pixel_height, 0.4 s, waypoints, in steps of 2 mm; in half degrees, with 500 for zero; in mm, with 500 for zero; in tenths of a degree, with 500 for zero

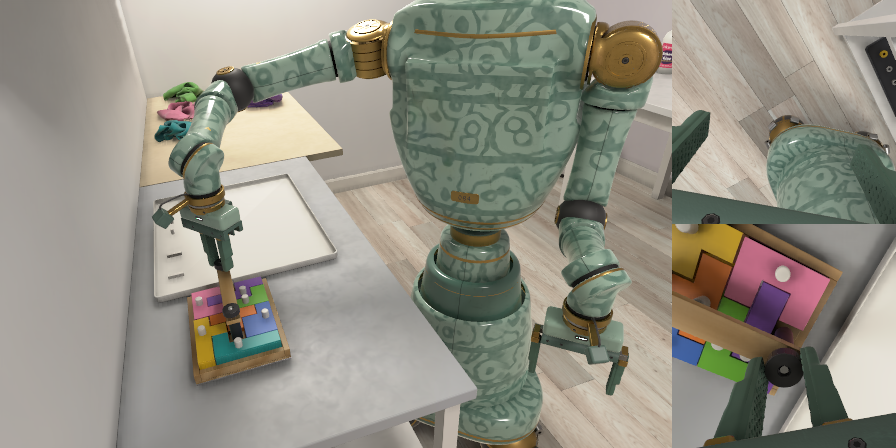R -257 506 749, 0 100 0, -84 0 55, 27. L 356 664 573, 0 100 0, -89 0 45, 110. Base. Camera 1373, -4 51 86, 100 7 0

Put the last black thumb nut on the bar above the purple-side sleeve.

R220260434500609500495 L570374355 B500500500
